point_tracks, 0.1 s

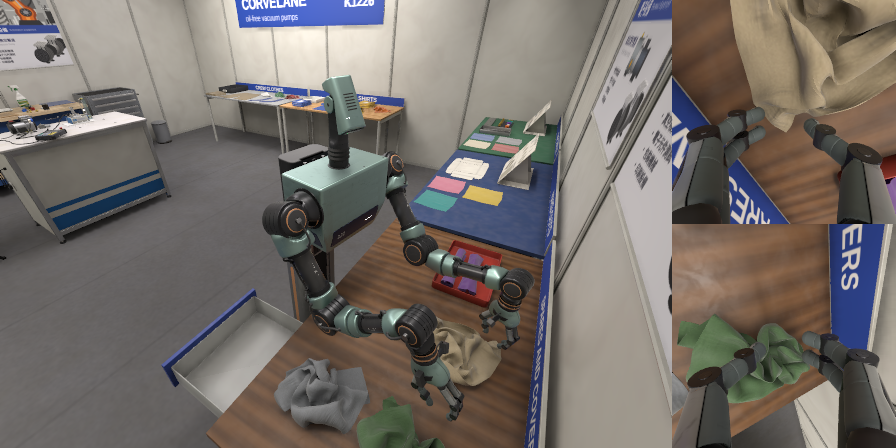R 248 433 717, 31 91 27, 67 -1 -74, 40, tips 0 -29 146, 12 28 147, -12 28 146. L 516 366 977, 2 84 55, -50 -46 73, 42, tips 0 31 146, 12 -29 146, -12 -28 146. Base. Camera 1716, -2 -84 -55
0: (427.3, 365.0, 0.685)
1: (427.6, 398.9, 0.739)
2: (450.8, 410.0, 0.695)
3: (0.000, -0.029, 0.146)
4: (0.012, 0.028, 0.147)
5: (-0.012, 0.028, 0.146)
10: (504.3, 310.2, 0.911)
11: (485.2, 328.3, 1.000)
12: (502.3, 342.4, 0.954)
13: (0.000, 0.031, 0.146)
14: (0.012, -0.029, 0.146)
15: (-0.012, -0.028, 0.146)
base: (0.000, 0.000, 0.000)

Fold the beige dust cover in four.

0: (427.4, 365.1, 0.685)
1: (427.7, 399.0, 0.739)
2: (450.8, 410.0, 0.695)
3: (0.000, -0.029, 0.145)
10: (505.2, 307.6, 0.903)
11: (485.7, 325.9, 0.992)
12: (503.3, 340.4, 0.946)
14: (0.012, -0.030, 0.146)
15: (-0.012, -0.030, 0.146)
